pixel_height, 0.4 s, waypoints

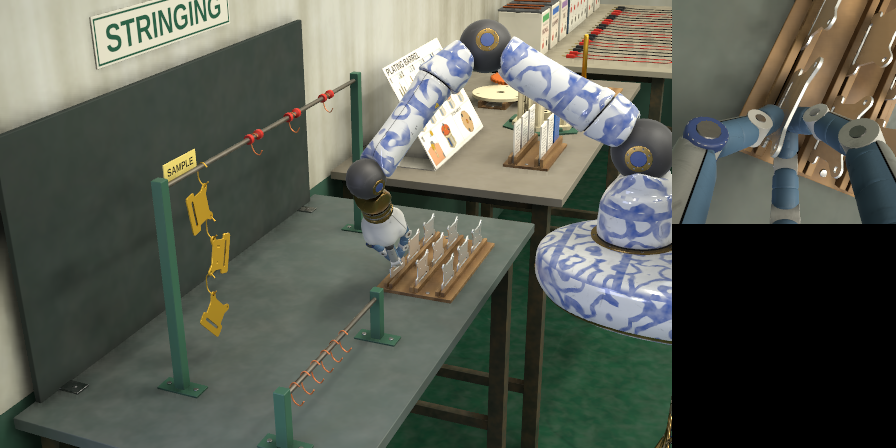R 92 790 1740, 23 84 49, 91 0 -42, 0, tips 0 -8 146, 6 5 145, -6 5 145. Base. Camera 855, -1 38 92, 100 4 0

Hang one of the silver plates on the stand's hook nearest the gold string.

R390211161486480505500t500514492i487491491m514491491 B500500500
